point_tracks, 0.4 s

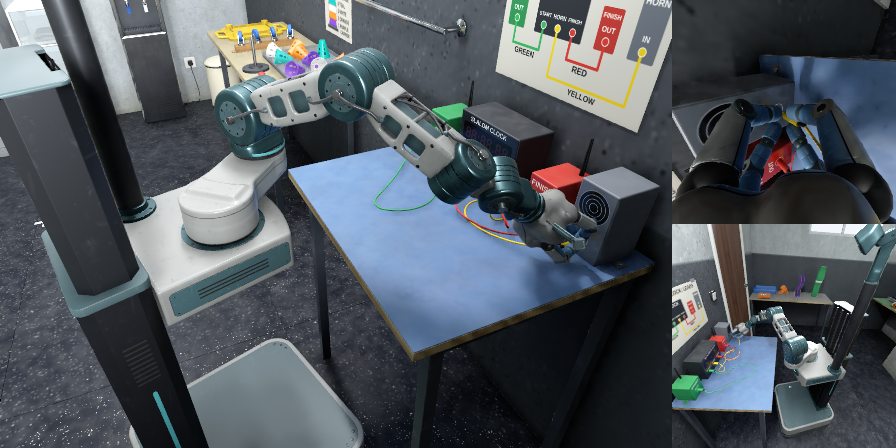R 447 26 890, 73 33 59, -67 18 72, 15, tips 0 -17 157, 18 0 158, 0 18 158, -17 0 157. Base. Camera 614, -4 -81 -58
0: (539.1, 215.2, 0.819)
1: (578.7, 235.3, 0.878)
2: (559.6, 238.2, 0.903)
3: (0.000, -0.017, 0.157)
4: (0.018, 0.000, 0.158)
5: (0.000, 0.018, 0.158)
6: (-0.017, 0.000, 0.157)
base: (0.000, 0.000, 0.000)

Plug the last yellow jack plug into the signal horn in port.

0: (544.9, 214.0, 0.822)
1: (580.1, 234.7, 0.885)
2: (568.8, 236.4, 0.900)
4: (-0.003, 0.000, 0.147)
5: (0.000, -0.003, 0.147)
